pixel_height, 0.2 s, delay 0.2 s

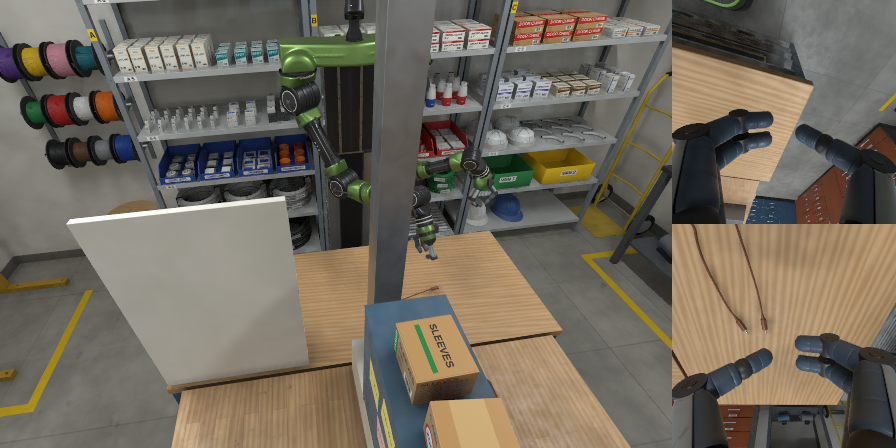R 301 958 996, 11 99 5, -29 -2 96, 22, tips 0 -20 129, 12 19 130, -12 19 131. L 606 963 1305, 7 97 -21, 95 0 31, 22, tips 0 20 130, 12 -19 130, -12 -19 130. Base. Camera 1113, -2 63 78, 100 3 0

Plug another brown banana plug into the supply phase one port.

R409273106500501500501t500500501i500500500m500501500 L481204150500500500501t500500500i500499500m500499501 B500500500
